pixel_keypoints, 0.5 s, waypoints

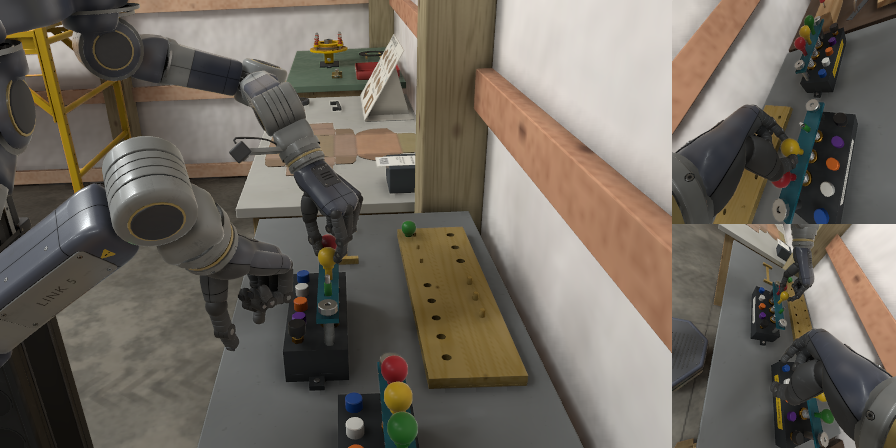R -101 112 668, 4 90 43, 47 -40 79, 21, tips 15 22 124, 15 72 125, 6 43 74, -10 40 66, -21 39 60. L -9 44 936, 5 91 41, -70 -26 66, 13, tips 18 -26 123, 16 -63 124, 7 -45 63, -10 -43 56, -22 -42 51. Base. Camera 598, -4 -90 -43

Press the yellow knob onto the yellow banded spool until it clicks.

R400507500400668497424636503t500500500i500500500m500500500r500500500l500500499 L491433499490537496499543506t501463485i506532484r500501500l500500500 B500500500
